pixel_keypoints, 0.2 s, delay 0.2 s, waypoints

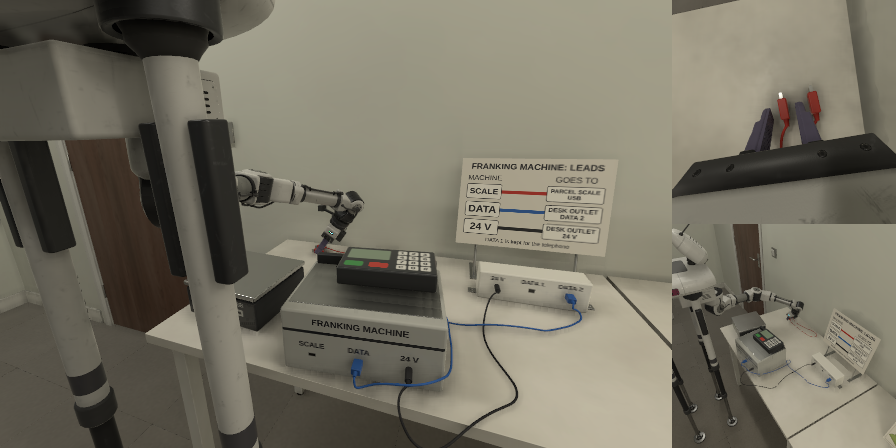R -60 94 1183, -53 75 39, 25 -30 92, 32. Base. Camera 455, -2 -96 -30

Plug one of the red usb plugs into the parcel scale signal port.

R500501502482539514484535489 B500500500
